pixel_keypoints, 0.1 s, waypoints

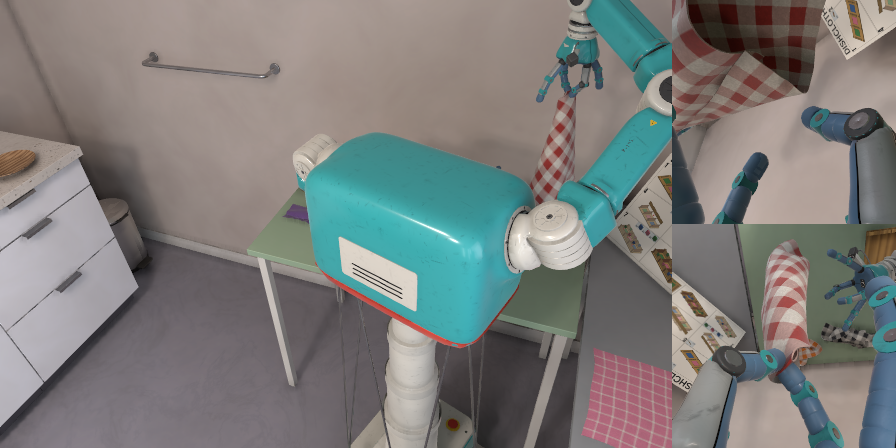R 530 -300 1160, 9 78 62, -27 -58 77, 0, tips 0 -8 121, 75 0 122, 0 3 119, -75 0 122. L 465 -111 1417, 92 -22 -33, 37 79 50, 39, tips 0 26 124, 96 0 108, 0 -26 123, -91 0 113. Base. Camera 1095, -9 -78 -62

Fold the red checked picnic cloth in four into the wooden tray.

R742222500734304500728299500t500527476i501500500m500467465r500500500 L624458500669455498664428500i500500500m500500500r497500497
